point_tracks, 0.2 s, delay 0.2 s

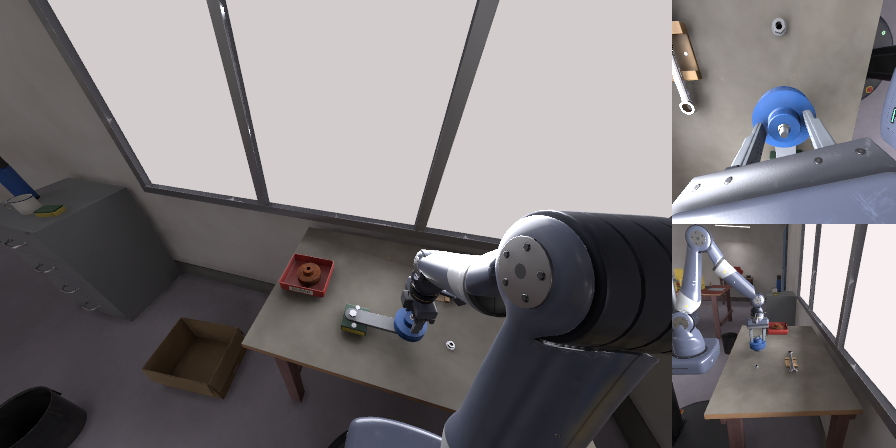R 218 271 641, 0 79 62, -2 62 -79, 56. Base. Camera 706, 0 -78 -62
0: (421.2, 292.5, 0.567)
1: (408.1, 305.6, 0.671)
2: (414.7, 330.7, 0.611)
base: (0.000, 0.000, 0.000)

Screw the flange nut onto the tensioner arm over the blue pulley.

0: (425.3, 286.1, 0.549)
1: (411.2, 300.6, 0.653)
2: (418.3, 325.9, 0.593)
